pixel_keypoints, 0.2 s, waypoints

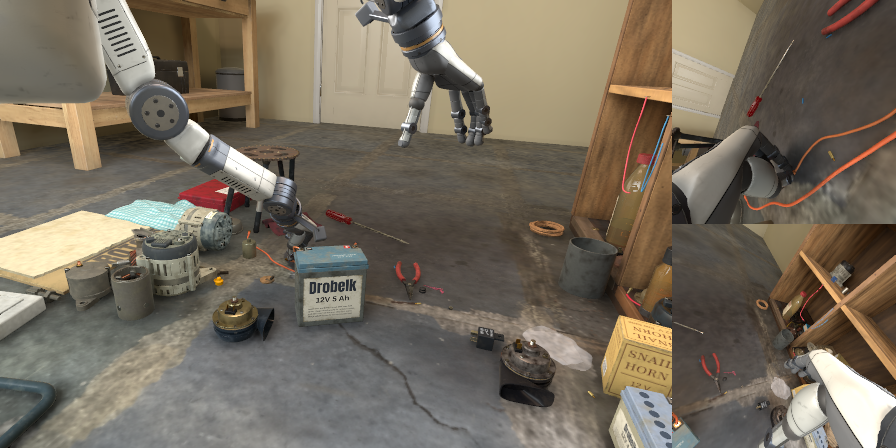R 153 -131 611, -4 93 37, 90 -13 43, 96, tips 15 -12 123, 21 106 124, 4 106 125, -13 107 122, -28 104 102. L -102 74 949, -34 76 55, -58 29 -76, 0, tips 15 -42 124, 17 -52 126, 6 -44 70, -10 -41 62, -21 -40 56. Camera 441, 4 -93 -37

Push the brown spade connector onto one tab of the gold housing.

R610243500 L472483496453544494460539499t501494498i501508497m500500500r500500501l501500500
